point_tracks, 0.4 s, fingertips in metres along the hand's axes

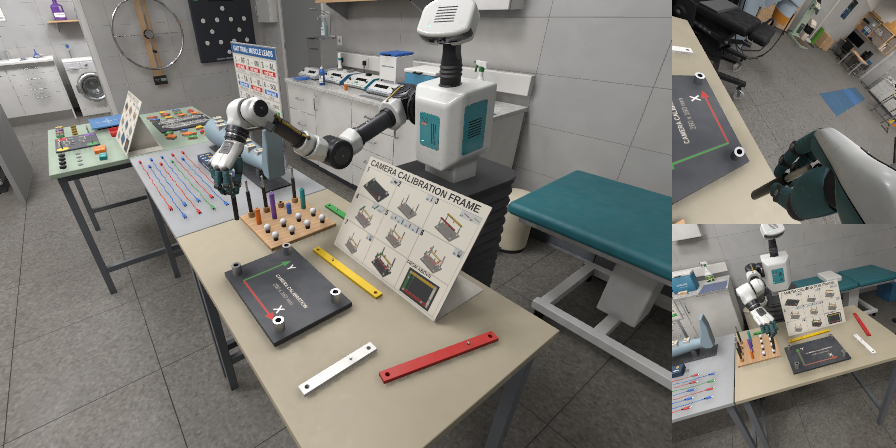R -289 -93 1035, 2 87 49, -43 45 -78, 4, tips 17 40 123, 22 60 123, 3 57 120, -10 40 66, -22 39 60. Base. Camera 1466, -4 -86 -52
0: (225.8, 148.8, 0.976)
1: (235.7, 188.4, 1.044)
2: (230.2, 191.6, 1.026)
3 thumb: (0.017, 0.040, 0.123)
4 index: (0.022, 0.060, 0.123)
5 middle: (0.003, 0.057, 0.120)
6 ring: (-0.010, 0.040, 0.066)
7 little: (-0.022, 0.039, 0.060)
base: (0.000, 0.000, 0.000)

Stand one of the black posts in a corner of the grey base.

0: (226.4, 148.2, 0.976)
1: (235.8, 188.1, 1.042)
2: (231.2, 190.8, 1.026)
3 thumb: (0.017, 0.055, 0.118)
4 index: (0.021, 0.052, 0.121)
5 middle: (0.004, 0.052, 0.117)
7 little: (-0.021, 0.039, 0.060)
base: (0.029, 0.003, 0.101)
